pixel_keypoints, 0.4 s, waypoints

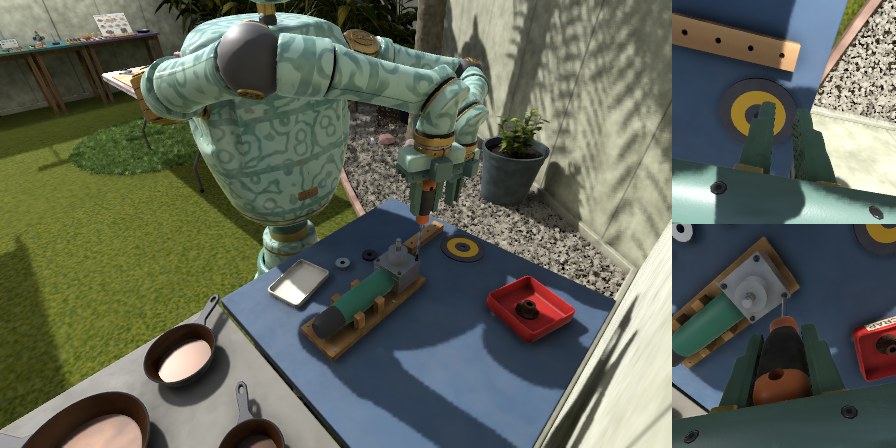R 171 -34 675, 3 81 58, 95 -21 24, 29. L 291 -65 872, 5 81 58, 73 -42 53, 16. Base. Camera 585, -5 -81 -58

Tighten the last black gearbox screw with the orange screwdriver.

R594383500584474498588467500 L621394500 B500500500
